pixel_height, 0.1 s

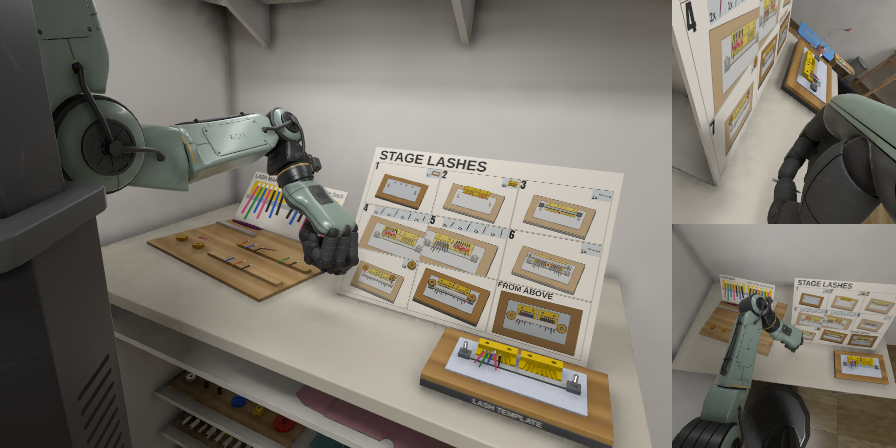R -8 320 677, -7 100 -5, 79 2 -62, 0, tips 22 47 128, 25 64 131, 8 53 80, -13 50 71. Base. Camera 384, 1 32 95, 100 -3 0

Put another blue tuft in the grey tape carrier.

R352283064499495500500t500503499i500497499m500500500r500500500 B500500500
